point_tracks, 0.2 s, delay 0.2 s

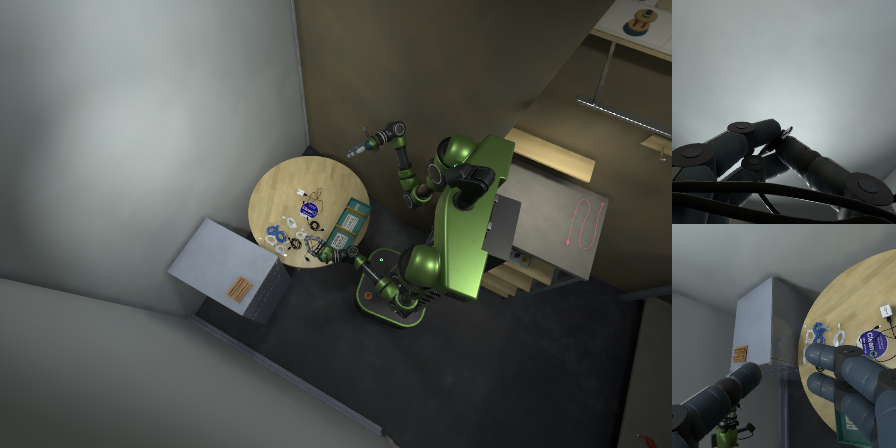R 72 -334 1577, -82 35 44, 29 -41 86, 30, tips 0 -24 145, 12 23 146, -12 23 146. L -140 80 1609, -81 -59 -4, -58 81 -10, 0, tips 0 3 145, 12 -11 148, -12 -1 146. Base. Camera 1984, 1 -36 -93
0: (372.0, 141.7, 1.523)
1: (348.8, 154.4, 1.555)
2: (351.4, 152.0, 1.598)
3: (0.000, -0.024, 0.145)
4: (0.012, 0.023, 0.146)
5: (-0.012, 0.023, 0.146)
10: (326.2, 253.7, 1.615)
11: (305.1, 241.0, 1.608)
12: (307.5, 237.7, 1.610)
13: (0.000, 0.003, 0.145)
14: (0.012, -0.011, 0.148)
15: (-0.012, -0.001, 0.146)
base: (0.000, 0.000, 0.000)

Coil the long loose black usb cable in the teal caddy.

0: (370.9, 147.2, 1.564)
1: (348.3, 159.5, 1.595)
2: (350.8, 157.0, 1.639)
10: (326.4, 256.1, 1.655)
11: (305.7, 243.8, 1.649)
12: (308.1, 240.5, 1.651)
13: (0.000, -0.002, 0.143)
14: (0.012, -0.002, 0.144)
15: (-0.012, 0.002, 0.144)
